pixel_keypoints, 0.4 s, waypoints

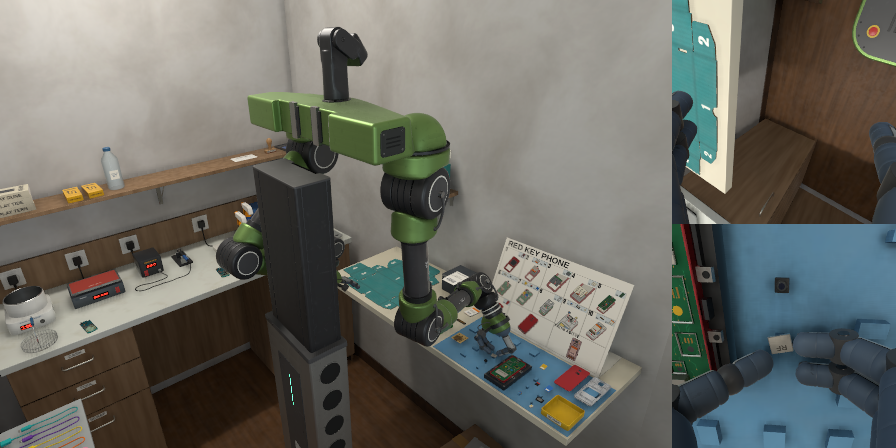R 512 418 1479, 9 92 38, -68 -22 70, 14, tips 0 -16 130, 12 15 130, -12 15 130. L 22 272 1638, 39 67 64, -63 69 -34, 126, tips 0 75 145, 12 -74 147, -12 -74 147. Base. Camera 1931, -6 -91 -41

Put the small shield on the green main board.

R658647501660695504653690499t500500500i500500500m500500500 L492582500492635500518589500
